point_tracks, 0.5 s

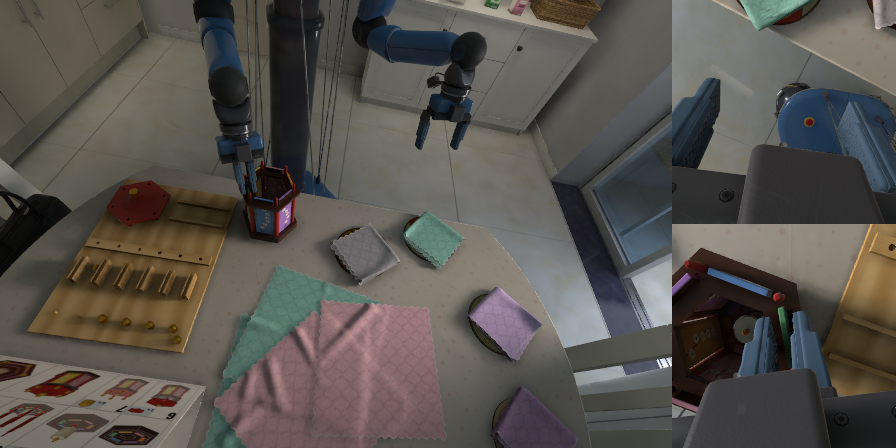R -212 -89 764, 2 85 53, -91 24 -34, 16. L 272 -215 853, -11 76 64, -98 4 -21, 94. Base. Camera 768, 15 -57 -81
0: (237.2, 136.0, 0.700)
1: (253.8, 184.3, 0.770)
2: (238.9, 187.2, 0.758)
10: (451.5, 97.2, 0.777)
11: (416.7, 142.4, 0.841)
12: (455.4, 142.8, 0.865)
base: (0.000, 0.000, 0.000)

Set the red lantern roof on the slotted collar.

0: (235.5, 126.7, 0.685)
1: (252.7, 176.8, 0.755)
2: (237.4, 179.6, 0.743)
10: (451.6, 97.1, 0.776)
11: (416.8, 142.4, 0.841)
12: (455.4, 142.8, 0.865)
